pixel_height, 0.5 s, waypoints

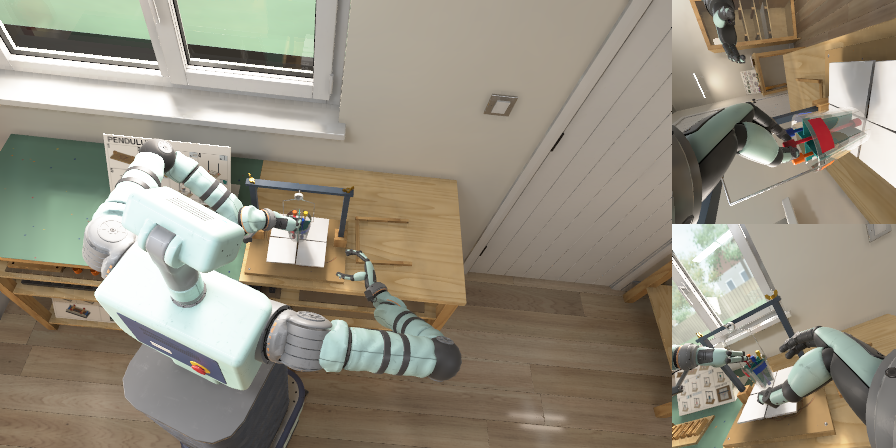R 116 1243 654, -89 26 39, 38 -10 92, 60, tips 13 3 105, 20 76 105, 5 75 105. L -43 1272 823, 24 64 73, -95 1 31, 3, tips 13 -29 105, 13 -52 105, 5 -37 59. Base. Camera 1486, 6 84 54, 100 -7 0

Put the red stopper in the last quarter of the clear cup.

R344263242500500500499i500500500m500500500 L292219209500500500497t500498500i500501500m500500501 B500500500
